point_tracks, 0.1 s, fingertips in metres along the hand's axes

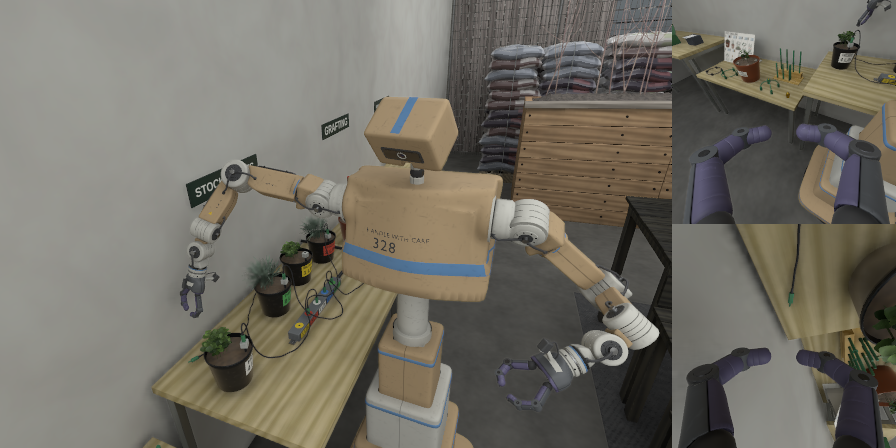R -498 303 1282, -26 93 24, 70 36 -62, 26, tips 0 -22 130, 0 21 131. L 370 374 842, -88 46 12, -9 -41 91, 26, tips 0 21 130, 0 -21 131. Base. Camera 983, -5 -91 -42
0: (194.1, 280.7, 1.253)
1: (184.9, 309.1, 1.296)
2: (191.1, 315.9, 1.268)
3 thumb: (0.000, -0.022, 0.130)
4 index: (0.000, 0.021, 0.131)
10: (552.1, 368.6, 0.828)
11: (496.1, 382.9, 0.863)
12: (506.1, 399.6, 0.822)
13 thumb: (0.000, 0.021, 0.130)
14 index: (0.000, -0.021, 0.131)
base: (0.000, 0.000, 0.000)

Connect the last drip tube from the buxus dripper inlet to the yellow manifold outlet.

0: (196.0, 284.3, 1.263)
1: (186.8, 312.4, 1.306)
2: (193.0, 319.3, 1.278)
10: (552.1, 368.6, 0.828)
11: (496.1, 382.8, 0.863)
12: (506.1, 399.6, 0.822)
13 thumb: (0.000, 0.022, 0.130)
